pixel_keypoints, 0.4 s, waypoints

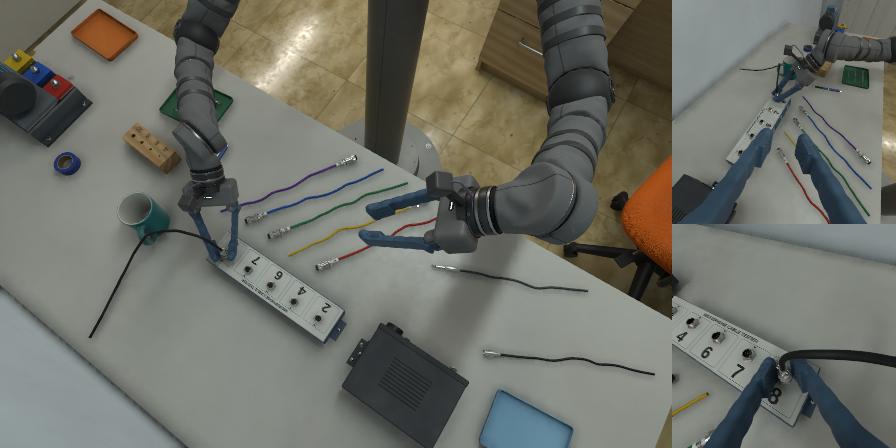R -242 63 878, 6 90 44, -100 6 2, 17. L 60 0 639, -76 10 64, 26 -86 44, 30. Camera 897, -5 -34 -94

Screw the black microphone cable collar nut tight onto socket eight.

R409488484390550495383534505 L608486500
